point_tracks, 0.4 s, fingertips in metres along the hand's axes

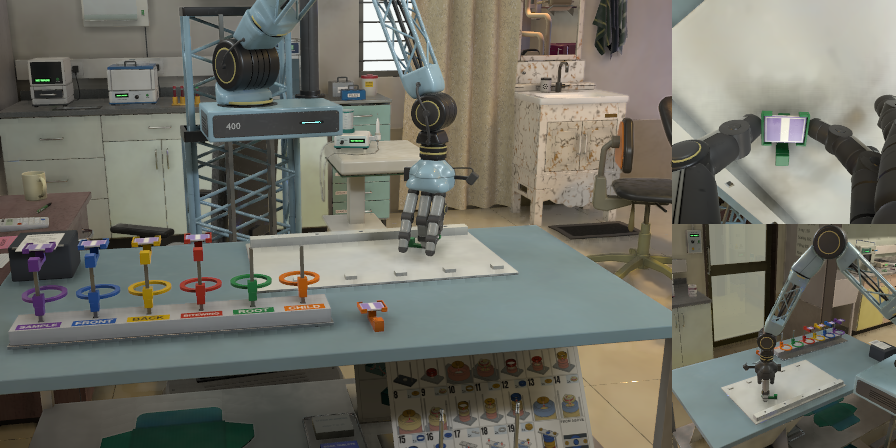R 213 26 1712, 0 97 24, -41 22 -88, 44, tips 0 -34 176, 30 97 176, 0 33 178, -30 97 175. Base. Camera 524, -1 -96 -27
0: (431.1, 182.1, 1.683)
1: (433.8, 231.1, 1.741)
2: (425.2, 237.7, 1.684)
3 thumb: (0.000, -0.034, 0.176)
4 index: (0.030, 0.097, 0.176)
5 middle: (0.000, 0.033, 0.178)
6 ring: (-0.030, 0.097, 0.175)
base: (0.000, 0.000, 0.000)

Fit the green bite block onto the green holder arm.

0: (430.7, 181.1, 1.683)
1: (433.7, 229.9, 1.742)
2: (424.4, 237.0, 1.682)
3 thumb: (0.000, -0.038, 0.176)
4 index: (0.030, 0.098, 0.176)
5 middle: (0.000, 0.037, 0.178)
6 ring: (-0.030, 0.099, 0.175)
